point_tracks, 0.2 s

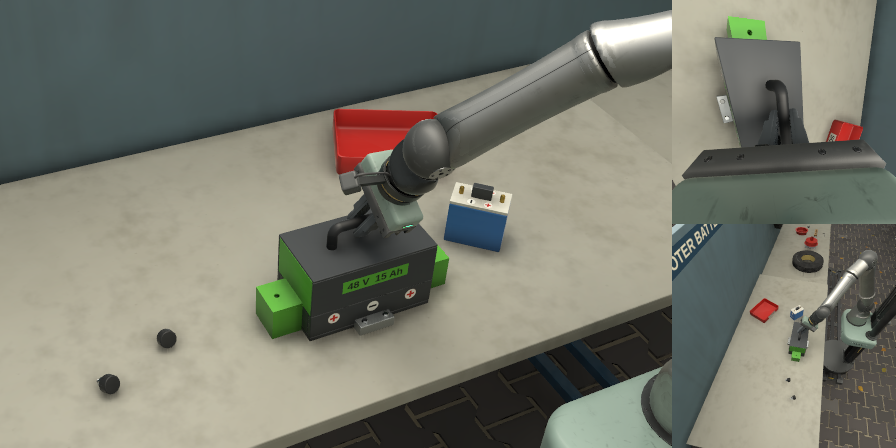R 34 -2 1484, -40 42 81, -37 -89 28, 15. Camera 1918, 6 -78 -63
0: (395.5, 184.6, 1.387)
1: (363.0, 232.4, 1.479)
2: (354.0, 211.2, 1.489)

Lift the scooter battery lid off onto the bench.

0: (396.4, 176.6, 1.379)
1: (361.8, 220.7, 1.473)
2: (356.6, 208.6, 1.479)
